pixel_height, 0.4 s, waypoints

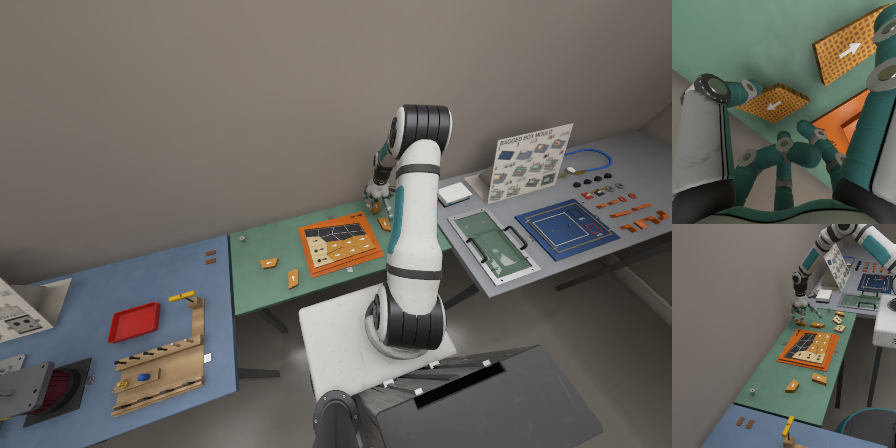R 182 819 663, 0 100 0, -97 0 -23, 50, tips 0 -51 147, 110 -36 130, 14 20 147, -14 20 147, 20 7 93. Base. Camera 867, 0 83 56, 100 0 0

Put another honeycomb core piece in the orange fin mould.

R373206020500500500501t500500500i501500499m500500500r500501500l500500500 B500500500
